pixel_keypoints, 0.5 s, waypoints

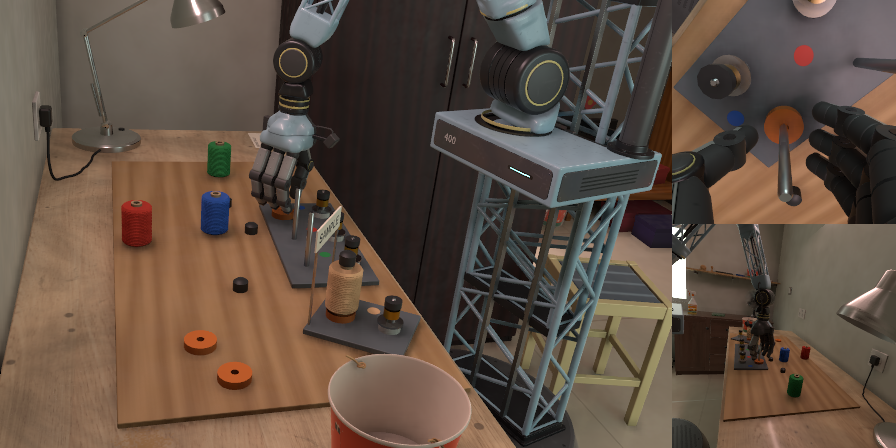R -104 -61 1460, -12 91 40, -49 29 -82, 52, tips 0 -39 176, 30 36 178, 0 36 178, -30 36 178. Camera 623, 11 -91 -41

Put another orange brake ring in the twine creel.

R457297462462379466441392461t500499500i500502500m500502500r500502500
